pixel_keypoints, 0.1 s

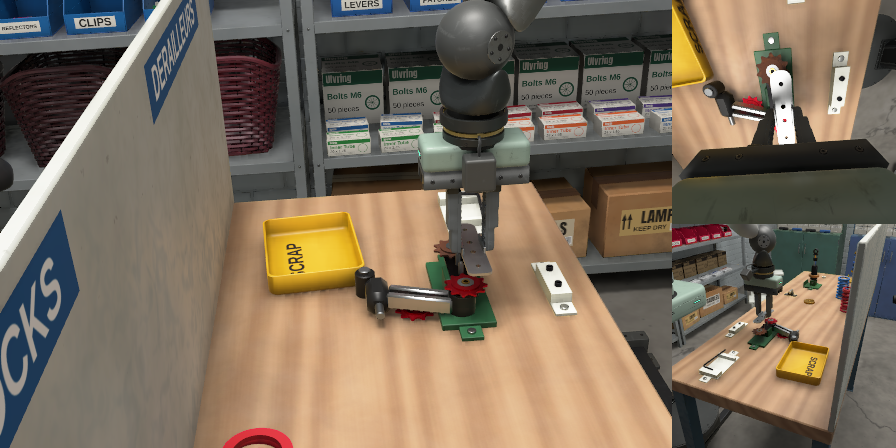R 150 16 932, 6 89 46, 100 -7 1, 25. Camera 529, -6 -89 -46

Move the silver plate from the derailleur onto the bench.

R668383469647538471680535471
